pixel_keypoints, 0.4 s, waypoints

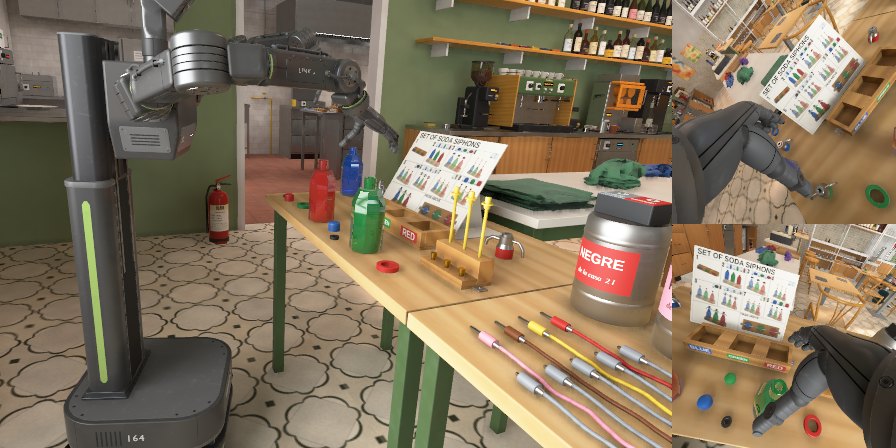R 75 -186 1072, -14 74 66, 98 0 21, 81, tips 13 -21 97, 18 98 98, 3 100 98, -11 102 95, -24 99 77. L -18 -402 1462, -5 96 28, -99 -2 -13, 81, tips 13 10 103, 18 -89 104, 3 -90 105, -11 -90 102, -24 -88 86. Base. Camera 1123, 5 -96 -28

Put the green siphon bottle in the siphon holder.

R546358495514416506554416507t500498500i500503499m500501499r500501499l500500500 L495258500478315500509317500 B500500500
